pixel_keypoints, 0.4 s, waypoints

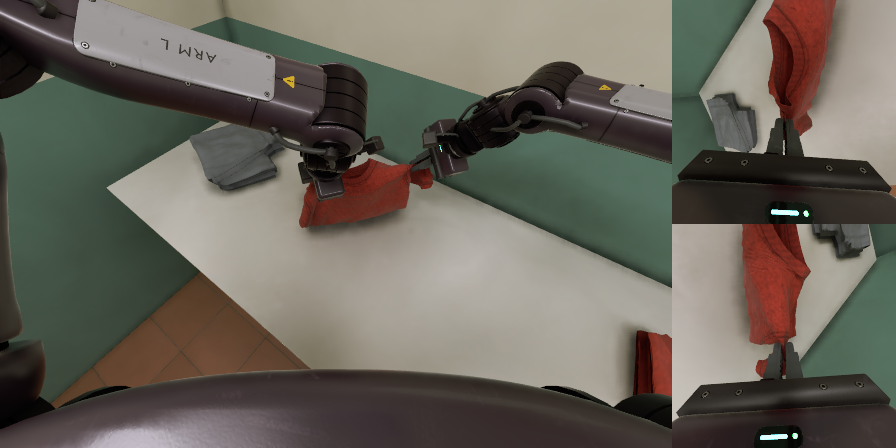R 196 -144 621, -35 13 93, -25 -97 4, 4. L -31 -94 557, -10 6 99, 24 97 -4, 3. Base. Head 0 54. Camera 637, 0 -58 -82

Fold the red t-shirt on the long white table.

R612372517576413514573394515 L483398526482430521481419520 B480484507 E500499
